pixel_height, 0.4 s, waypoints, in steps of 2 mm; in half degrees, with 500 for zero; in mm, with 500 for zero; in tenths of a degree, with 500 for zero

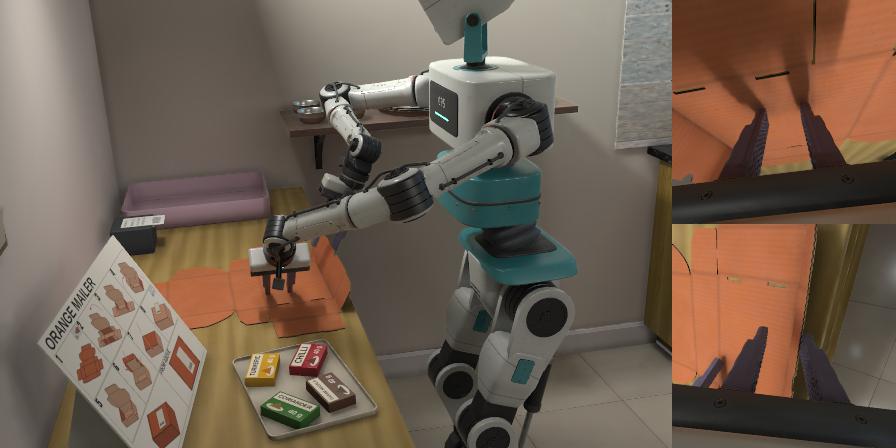R -63 684 1738, -43 90 -7, 89 44 15, 40. L -171 735 1604, -12 76 64, -99 -1 -17, 40. Base. Camera 1554, -2 34 94, 100 5 0

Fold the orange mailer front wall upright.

R300248434500500496499 L280290405498501499501 B500500500
